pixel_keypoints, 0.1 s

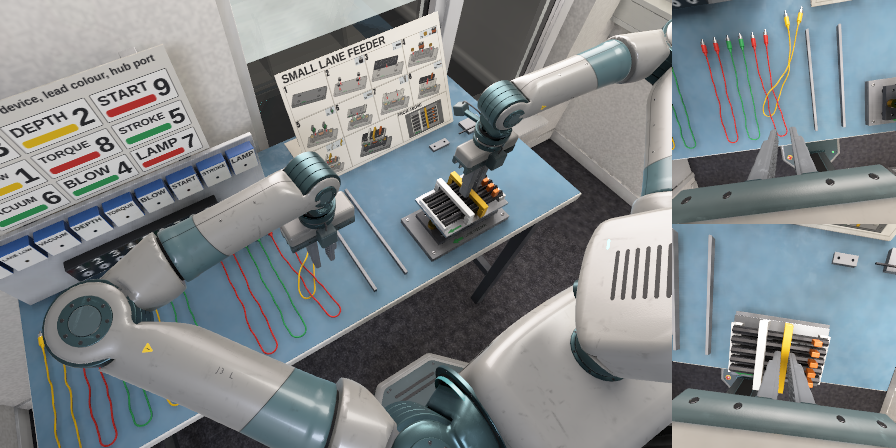R 321 -85 955, 4 52 85, 87 -44 23, 13. L -27 69 825, 4 52 85, 87 -44 23, 22. Base. Camera 1775, -4 -52 -85

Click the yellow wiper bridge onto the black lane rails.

R644398502627450503634444500 L482503501495540501477554501 B500500500
